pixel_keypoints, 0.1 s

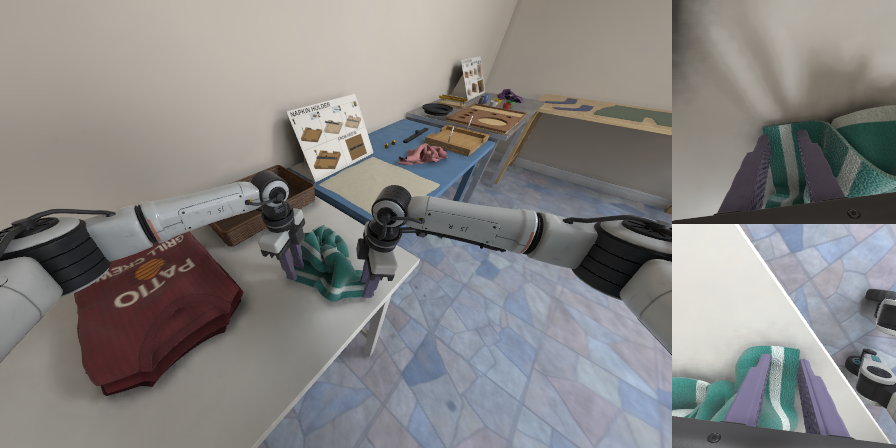R 80 159 578, -8 74 67, 3 67 -74, 33. L -112 125 618, 8 76 65, 33 -63 70, 33. Base. Head 0 42. Camera 1331, 0 -74 -67

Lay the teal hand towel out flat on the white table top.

R539549510528579509531606510 L449523507463557506454580507 B500500500
